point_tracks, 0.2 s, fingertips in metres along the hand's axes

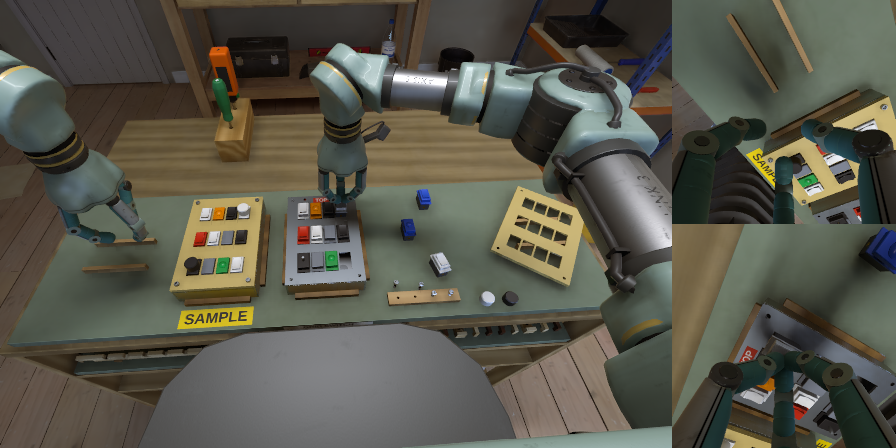R 10 -58 642, 0 61 79, 6 79 -61, 0, tips 0 -8 147, 7 4 147, -7 4 148. L -351 7 536, 0 61 79, -6 -79 61, 37, tips 0 27 146, 23 -14 147, -23 -13 147. Base. Head -4 52. Camera 577, 0 -61 -79
0: (341.1, 146.2, 0.547)
1: (339.8, 190.4, 0.648)
2: (340.6, 197.8, 0.636)
3 thumb: (0.000, -0.008, 0.147)
4 index: (0.007, 0.004, 0.147)
5 middle: (-0.007, 0.004, 0.148)
10: (78.6, 174.6, 0.440)
11: (130.0, 213.7, 0.553)
12: (118.3, 241.2, 0.518)
13 thumb: (0.000, 0.027, 0.146)
14 index: (0.023, -0.014, 0.147)
15 middle: (-0.023, -0.013, 0.147)
base: (0.000, 0.000, 0.000)
head: (-0.067, 0.909)

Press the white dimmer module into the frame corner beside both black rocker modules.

0: (340.9, 152.9, 0.558)
1: (339.7, 195.3, 0.660)
2: (340.4, 202.6, 0.648)
3 thumb: (0.000, -0.004, 0.145)
4 index: (0.001, 0.001, 0.144)
5 middle: (-0.001, 0.001, 0.144)
10: (78.8, 174.5, 0.441)
11: (130.1, 213.7, 0.553)
12: (118.5, 241.1, 0.518)
13 thumb: (0.000, 0.026, 0.146)
14 index: (0.022, -0.013, 0.146)
15 middle: (-0.023, -0.013, 0.146)
